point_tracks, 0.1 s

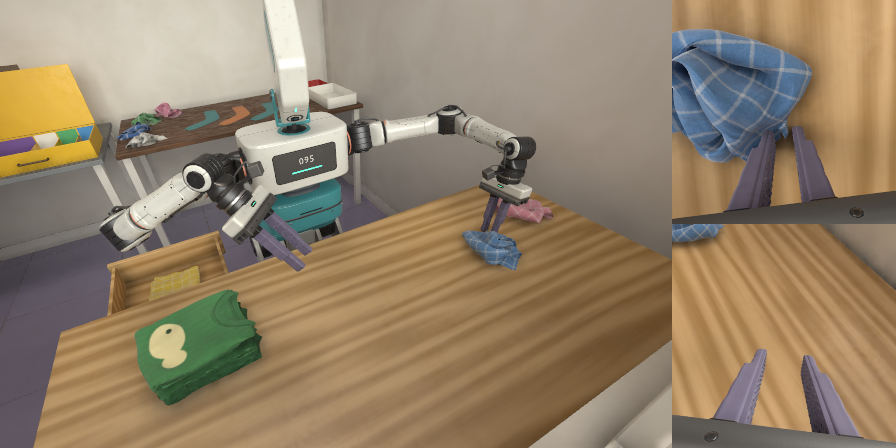R -75 71 707, 70 66 29, -23 59 -78, 40. L 474 17 1012, -6 85 53, -51 -48 71, 21. Base. Camera 1450, -6 -81 -59
0: (258.0, 219.1, 0.672)
1: (304.7, 246.8, 0.731)
2: (296.1, 265.3, 0.684)
10: (501.2, 193.7, 0.949)
11: (482.9, 225.3, 1.027)
12: (494.1, 231.8, 0.998)
base: (0.000, 0.000, 0.000)

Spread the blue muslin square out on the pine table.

0: (258.0, 218.8, 0.672)
1: (304.7, 246.5, 0.730)
2: (296.1, 265.0, 0.684)
10: (500.8, 194.4, 0.951)
11: (482.5, 225.9, 1.028)
12: (493.7, 232.4, 0.999)
